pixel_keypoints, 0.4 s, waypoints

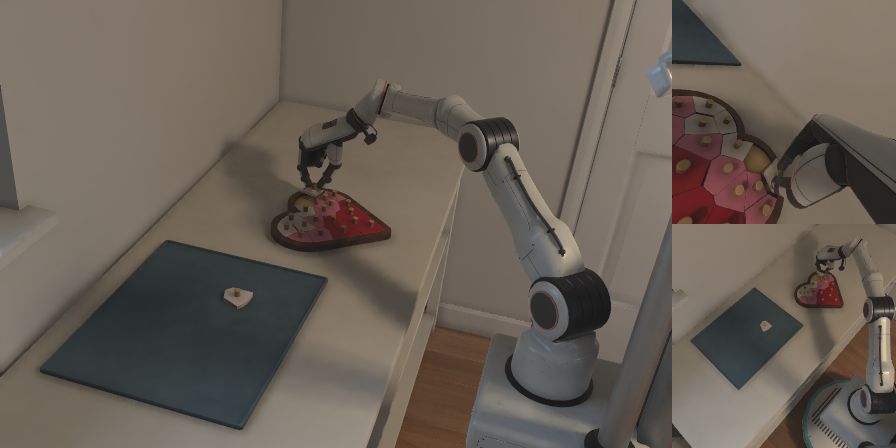R -55 -110 2045, -15 81 57, -98 -18 0, 0, tips 21 50 176, 23 82 178, 9 63 92, -14 59 82, -31 58 74. Base. Camera 1775, 7 -86 -50

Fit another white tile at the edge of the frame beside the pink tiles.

R484382499480441500475440500t501505498i501496499m500500500r500500500l501500500 B500500500
